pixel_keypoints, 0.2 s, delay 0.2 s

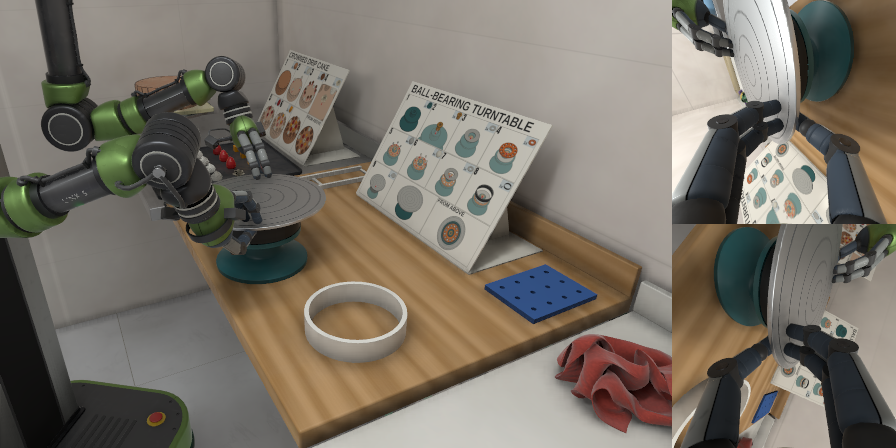R -142 -1 865, 30 9 95, -2 -99 10, 4, tips 0 -13 145, 12 11 146, -12 6 146. L -150 -100 1065, 38 80 -47, -3 52 86, 4, tips 0 12 146, 12 -11 146, -12 -7 146. Base. Camera 522, 0 -89 -45

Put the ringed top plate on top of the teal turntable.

R376497508413516507413499506t500517492i500489496m500492496 L408370505426438504425430509t500483492i500511495m500509497 B500500500
